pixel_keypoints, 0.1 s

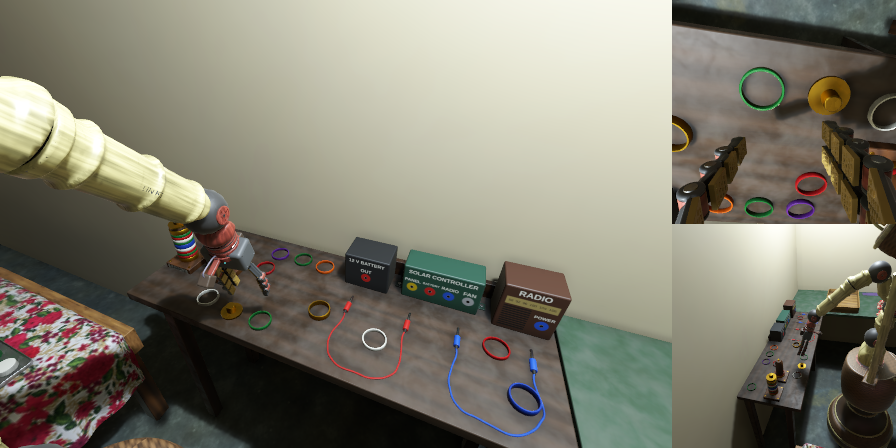R -218 156 755, 7 64 76, -98 -11 18, 76. Camera 630, -1 -85 -53

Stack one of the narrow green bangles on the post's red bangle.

R403576501436619498402608502
